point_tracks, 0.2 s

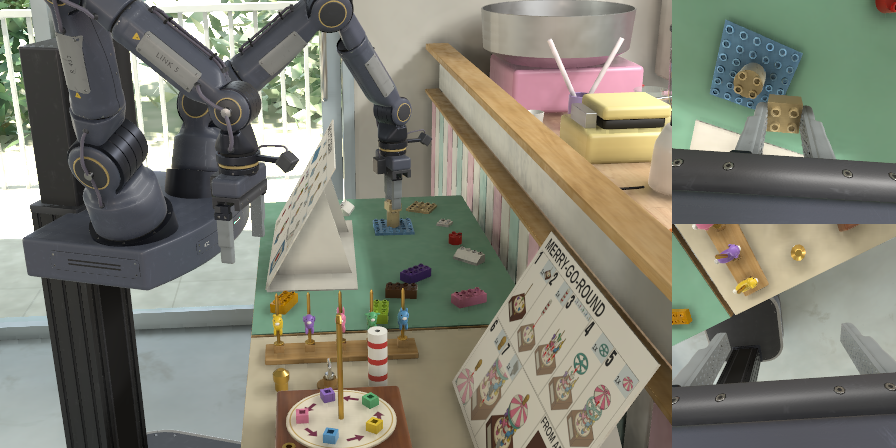R -150 29 1400, 2 94 34, -31 33 -89, 110. L 137 -53 2070, 3 94 34, 32 31 -89, 30. Base. Camera 747, -2 -94 -34
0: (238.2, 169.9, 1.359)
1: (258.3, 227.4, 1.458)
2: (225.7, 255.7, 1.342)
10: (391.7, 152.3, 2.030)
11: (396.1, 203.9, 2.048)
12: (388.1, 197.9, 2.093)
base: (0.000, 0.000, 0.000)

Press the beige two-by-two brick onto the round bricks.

0: (238.1, 169.7, 1.359)
1: (258.3, 227.3, 1.458)
2: (225.7, 255.5, 1.342)
10: (392.0, 146.5, 2.061)
11: (392.9, 195.6, 2.093)
12: (391.6, 193.0, 2.111)
